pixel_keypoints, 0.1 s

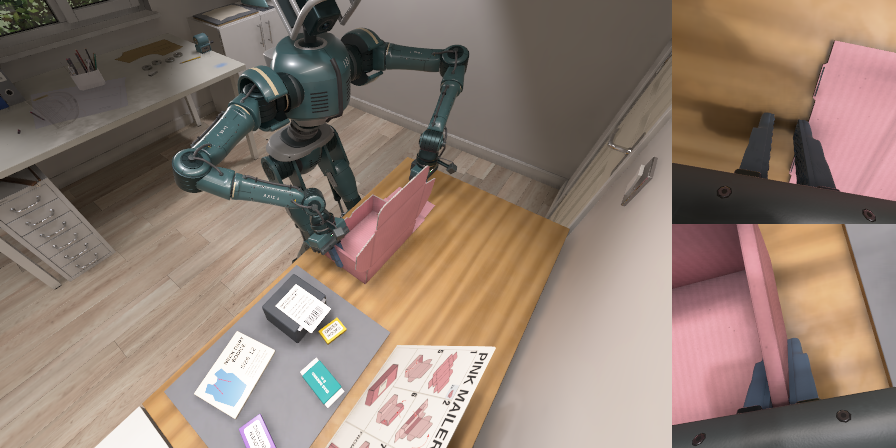R 15 109 930, 36 81 46, -66 57 -48, 9. L 299 -121 1133, 3 64 76, -67 58 -47, 20. Base. Camera 1621, -1 -65 -76

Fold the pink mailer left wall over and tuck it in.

R489505501506550499502556503 L589404498578451490585441497 B500500500
